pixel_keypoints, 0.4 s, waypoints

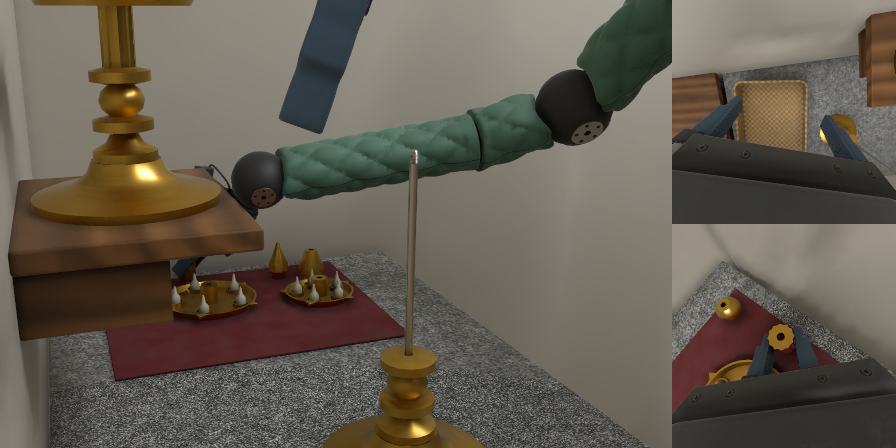R -246 67 1262, -62 65 44, 37 -25 89, 28. L -14 -64 409, -34 93 13, -2 -15 99, 110. Base. Camera 1205, 0 -96 -27

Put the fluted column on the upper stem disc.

R426422406373509405378503389 L551080500 B500500500
